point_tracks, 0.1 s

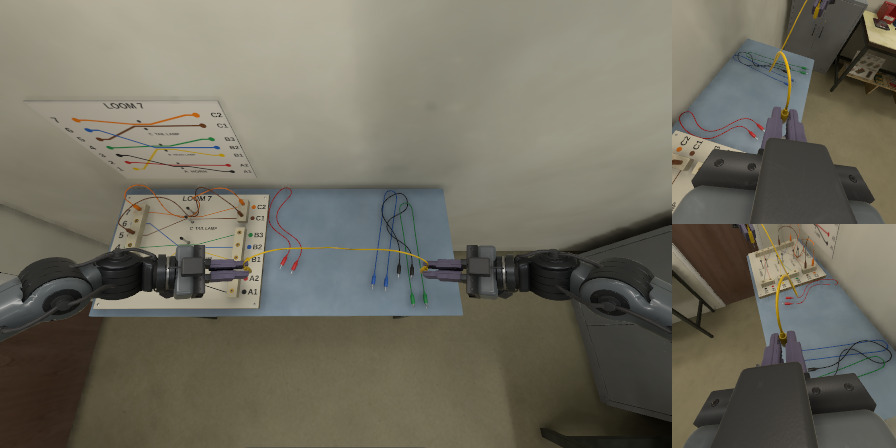R 200 98 594, -85 4 52, 17 -92 36, 11. L -201 98 594, 85 5 52, 17 92 -36, 11. Base. Head 0 69. Camera 861, 0 -36 -93
0: (494.1, 271.6, 0.531)
1: (428.9, 276.0, 0.588)
2: (429.6, 261.9, 0.599)
10: (175.6, 271.5, 0.532)
11: (240.8, 276.0, 0.589)
12: (240.1, 262.0, 0.600)
base: (0.000, 0.000, 0.000)
head: (0.000, 1.200)

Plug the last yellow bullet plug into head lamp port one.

0: (493.4, 271.7, 0.531)
1: (428.3, 273.7, 0.590)
2: (428.8, 264.3, 0.597)
10: (174.9, 271.5, 0.532)
11: (240.1, 273.7, 0.590)
12: (239.6, 264.4, 0.598)
base: (0.006, 0.046, 0.000)
head: (0.002, 1.200)
